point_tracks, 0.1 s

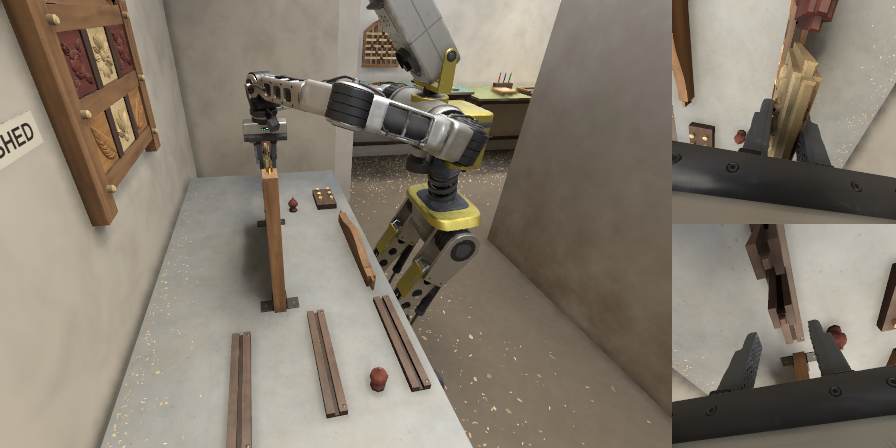R -292 -263 1430, 2 95 31, 98 -9 19, 50. L -189 -166 963, -3 85 53, -98 9 -19, 23. Base. Camera 695, 3 -85 -53
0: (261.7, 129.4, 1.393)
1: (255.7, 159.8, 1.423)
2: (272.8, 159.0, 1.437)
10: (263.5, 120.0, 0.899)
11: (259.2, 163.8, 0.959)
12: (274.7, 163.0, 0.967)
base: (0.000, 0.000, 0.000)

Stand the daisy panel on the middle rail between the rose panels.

0: (261.7, 129.3, 1.393)
1: (255.7, 159.8, 1.423)
2: (272.8, 158.9, 1.437)
10: (263.8, 120.9, 0.900)
11: (263.5, 164.4, 0.961)
12: (270.9, 164.0, 0.965)
